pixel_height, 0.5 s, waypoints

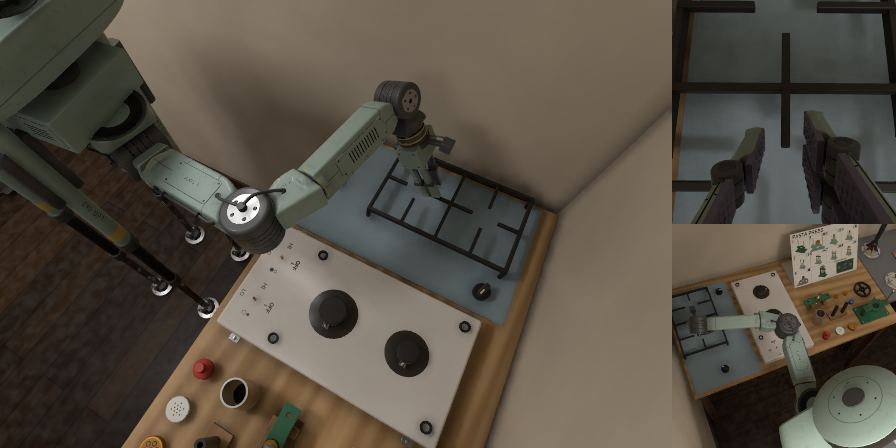R 213 753 487, 43 87 -24, -49 0 -87, 28. Base. Camera 835, -2 89 45, 100 2 0

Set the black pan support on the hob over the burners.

R437199034500501500500
